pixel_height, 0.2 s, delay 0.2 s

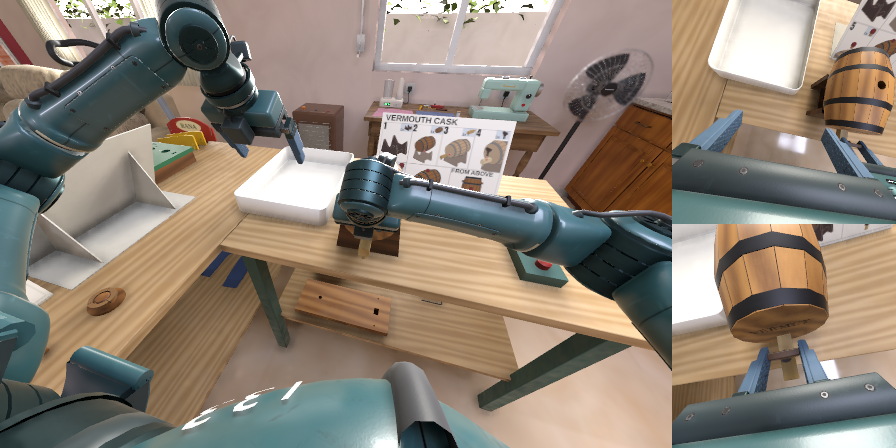R 69 317 365, 15 79 59, 97 0 -24, 39. L -126 179 418, 12 87 48, 97 0 -24, 110. Base. Camera 482, 0 65 76, 100 0 0

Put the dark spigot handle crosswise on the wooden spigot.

R367225162500500500461 L270152303 B500500500
